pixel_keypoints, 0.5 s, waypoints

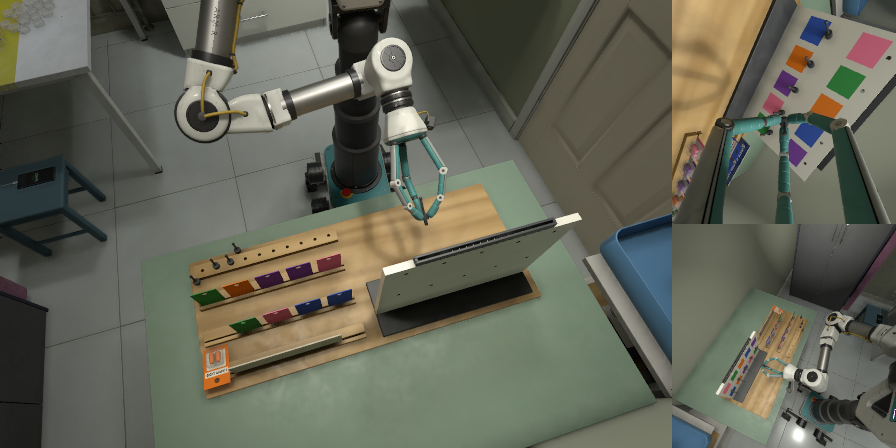R 171 -21 781, 25 96 10, 11 7 -99, 10, tips 0 -11 199, 11 6 199, -9 6 199. Base. Camera 889, -4 -44 -90

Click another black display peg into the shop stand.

R660374502686456418691449431t500509497i487493495m512493495 B500500500
